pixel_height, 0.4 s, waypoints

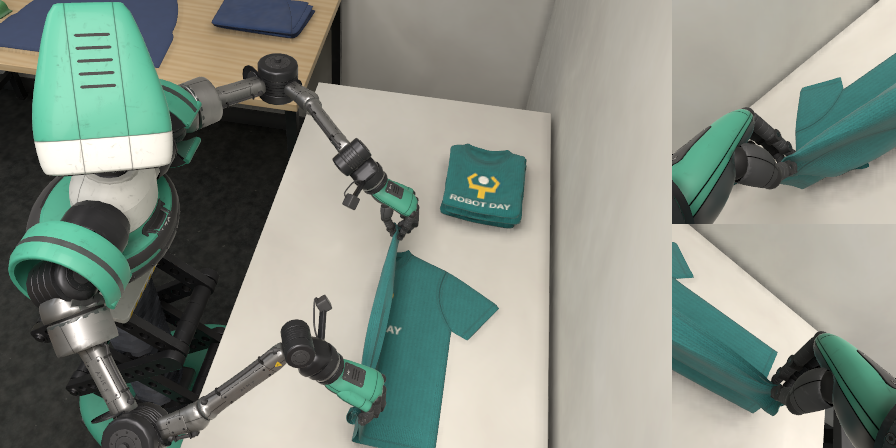R 53 1136 558, 5 100 -1, 98 -5 -21, 0, tips 15 35 125, 22 50 125, 2 49 125, -12 47 122, -28 49 109. L 140 1137 963, 5 100 -2, -97 5 23, 0, tips 16 -36 125, 22 -51 126, 4 -51 126, -12 -47 122, -27 -49 109. Base. Camera 1268, 0 75 66, 100 0 0

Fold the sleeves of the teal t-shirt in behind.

R351405106498500491500t504534484i497481491m502492496r500500500l500501500 L387237106498500491499t504465483i497518492m501510495r500499500l500499500 B500500500
